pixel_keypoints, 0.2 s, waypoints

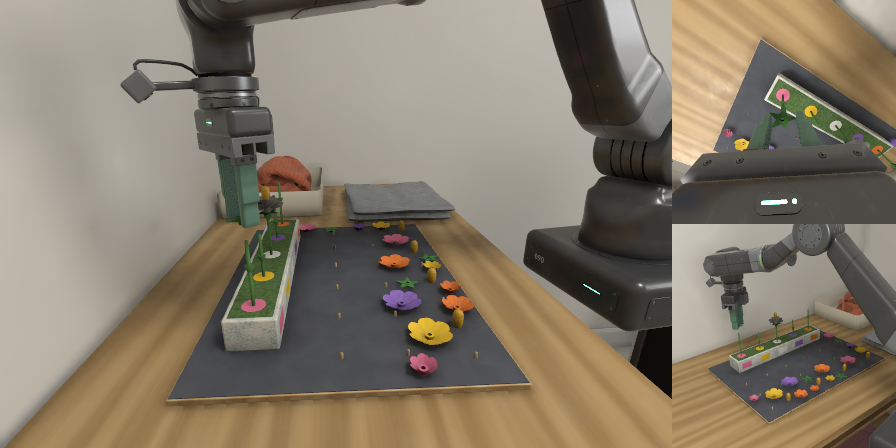R -114 -14 437, 3 95 32, -61 -24 76, 34. Camera 309, -3 -95 -33

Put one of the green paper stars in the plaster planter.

R395351513416509516399494507
